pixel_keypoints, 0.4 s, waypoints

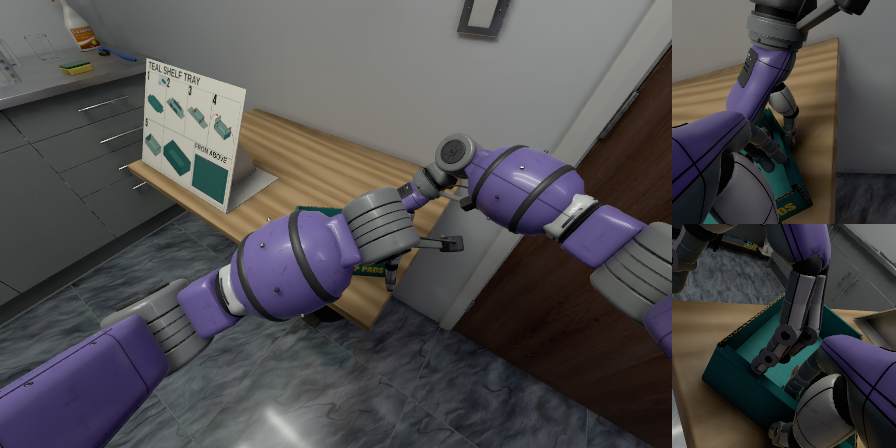R 117 32 591, 0 70 72, -100 3 -2, 4, tips 15 39 123, 21 59 125, 4 58 124, -13 57 121. L 98 72 495, 14 72 67, -7 69 -72, 82, tips 15 2 124, 21 -95 125, 4 -95 125, -12 -96 122. Base. Head 0 46. Camera 476, 0 -70 -72

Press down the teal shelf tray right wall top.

R559457498555519498547520498t502515494i500489495m500494497r500499500 L548493532551599518547533527i500500500m500499500r500500500 B500500500
